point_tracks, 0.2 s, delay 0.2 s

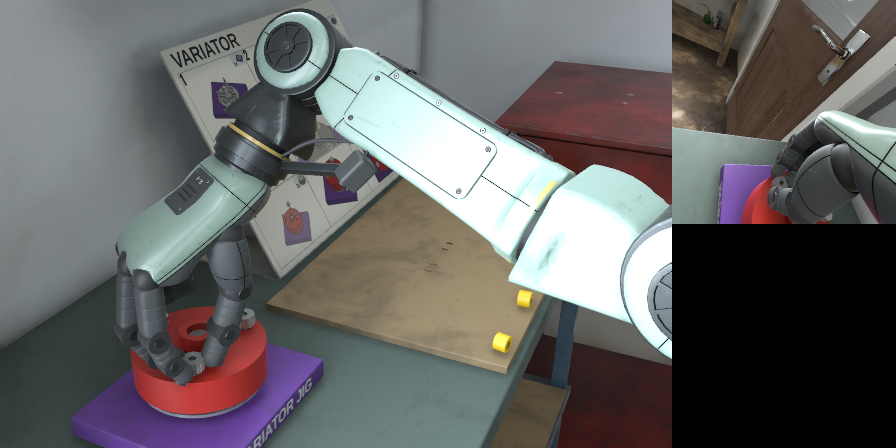R -121 110 667, 0 90 44, -87 21 -44, 10, tips 21 40 148, 31 70 150, 8 69 149, -14 49 71. Camera 1278, 0 -90 -43
0: (180.4, 225.8, 0.614)
1: (208.6, 348.1, 0.673)
2: (175.2, 358.0, 0.660)
3: (0.021, 0.040, 0.148)
4: (0.031, 0.070, 0.150)
5: (0.008, 0.069, 0.149)
6: (-0.014, 0.049, 0.071)

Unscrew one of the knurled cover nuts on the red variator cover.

0: (178.4, 224.1, 0.617)
1: (199.2, 345.8, 0.676)
2: (183.3, 357.4, 0.661)
3: (0.021, 0.041, 0.148)
4: (0.030, 0.070, 0.150)
6: (-0.014, 0.050, 0.070)
